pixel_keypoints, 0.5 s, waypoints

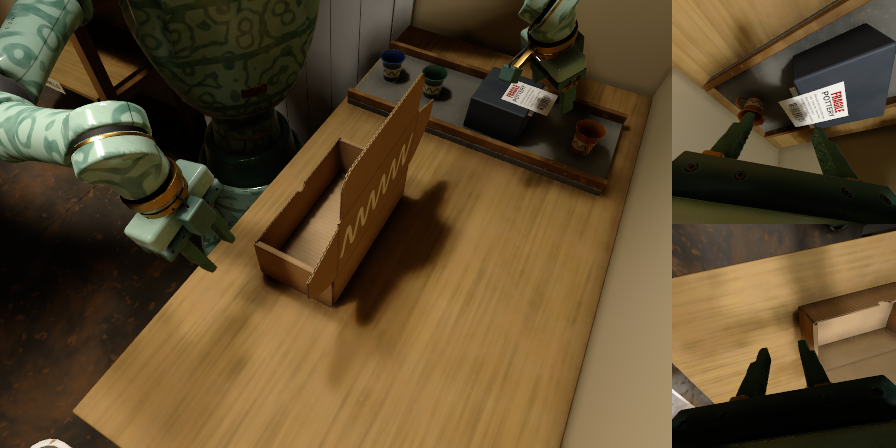R -162 34 623, 28 54 79, 44 -81 39, 37. L 386 -239 826, 39 37 84, -34 -79 50, 75. Base. Camera 669, 0 -59 -81

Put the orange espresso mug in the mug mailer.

R329458499368562500391511500 L777275504740304508790338522 B500500500
